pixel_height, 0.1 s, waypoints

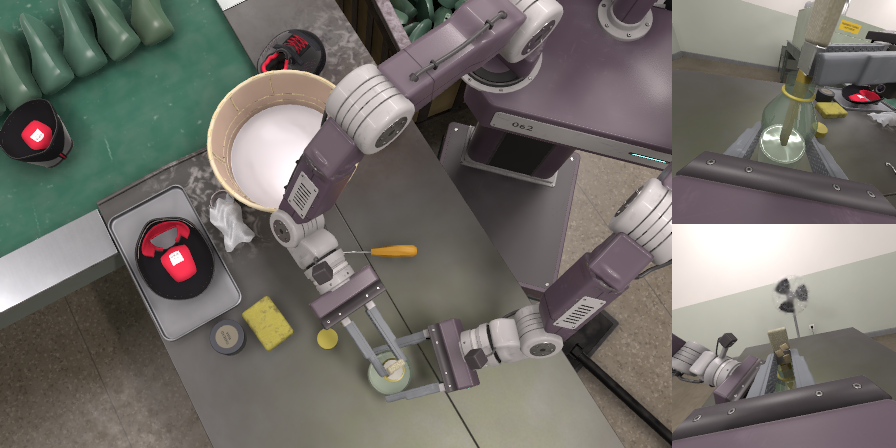R 77 1028 79, 55 18 -82, -83 0 -56, 25. L 82 1139 68, -88 43 -22, -24 0 97, 70. Camera 1192, -1 96 28, 100 1 0

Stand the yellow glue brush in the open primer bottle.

R389361164501500499525 L387372053499501500540
